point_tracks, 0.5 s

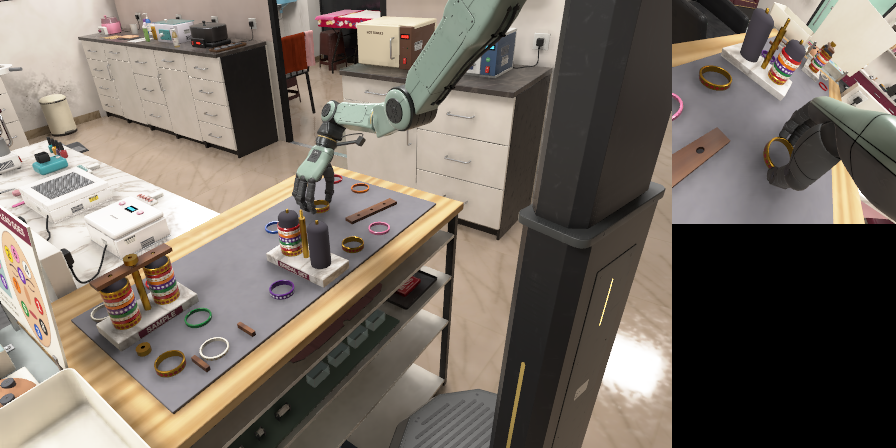R -49 -63 1425, 7 86 51, -65 43 -63, 54, tips 20 19 149, 27 92 150, 5 91 150, -16 86 146. Base. Camera 723, -7 -86 -51
0: (315.1, 164.8, 1.364)
1: (326.7, 197.0, 1.448)
2: (310.2, 206.8, 1.402)
3: (0.020, 0.019, 0.149)
4: (0.027, 0.092, 0.150)
5: (0.005, 0.091, 0.150)
6: (-0.016, 0.086, 0.146)
base: (0.000, 0.000, 0.000)

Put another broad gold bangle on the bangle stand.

0: (305.9, 146.4, 1.278)
1: (317.2, 182.7, 1.358)
2: (302.9, 190.7, 1.321)
3: (0.020, 0.026, 0.148)
4: (0.027, 0.089, 0.150)
5: (0.005, 0.088, 0.150)
